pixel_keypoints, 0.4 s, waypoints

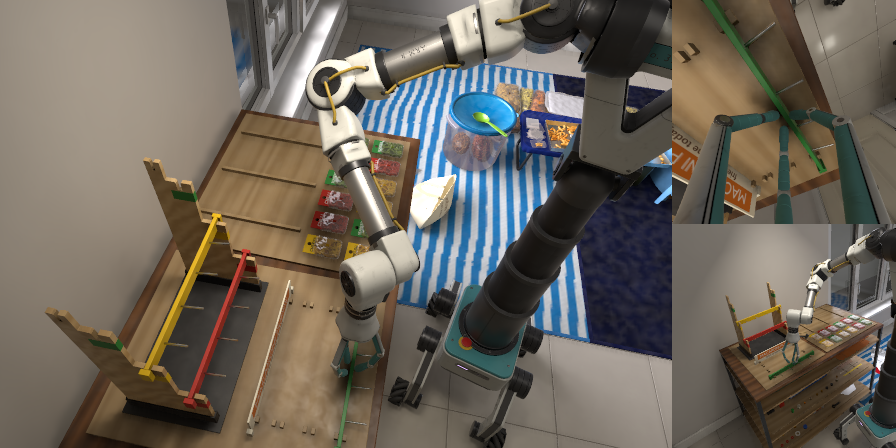R 30 307 1002, -7 74 67, 33 65 -68, 19, tips 0 -15 200, 14 8 200, -14 8 200. Base. Camera 1020, 4 -62 -79

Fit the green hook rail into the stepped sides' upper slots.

R518665509511706502514718515t500509500i497499500m508496500 B500500500
